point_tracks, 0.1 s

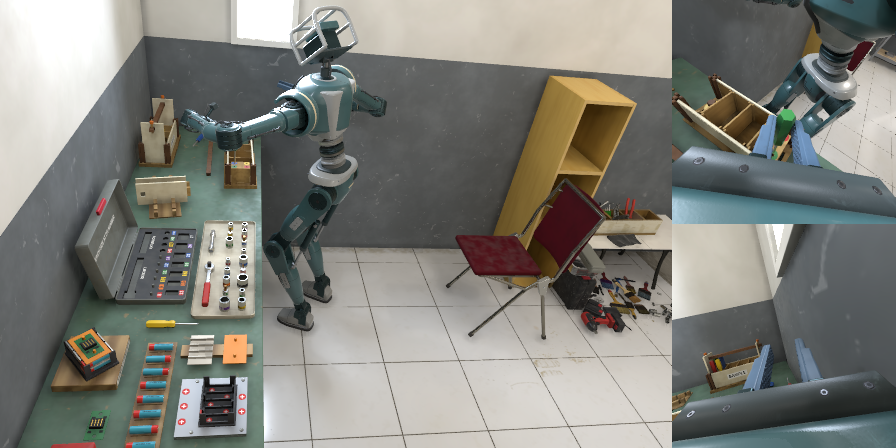R -281 -708 2530, -94 -31 -9, 10 -55 83, 31. L -432 -365 2097, 66 21 73, 56 51 -65, 22. Base. Camera 1143, 11 -82 -56
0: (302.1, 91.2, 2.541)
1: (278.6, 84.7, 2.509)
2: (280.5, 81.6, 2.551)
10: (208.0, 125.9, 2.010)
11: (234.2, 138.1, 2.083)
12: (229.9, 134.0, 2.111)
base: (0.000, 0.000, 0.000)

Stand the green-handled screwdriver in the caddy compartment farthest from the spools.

0: (302.1, 91.2, 2.541)
1: (278.6, 84.8, 2.509)
2: (280.5, 81.6, 2.552)
10: (208.1, 126.0, 2.010)
11: (233.1, 137.1, 2.090)
12: (231.1, 135.2, 2.103)
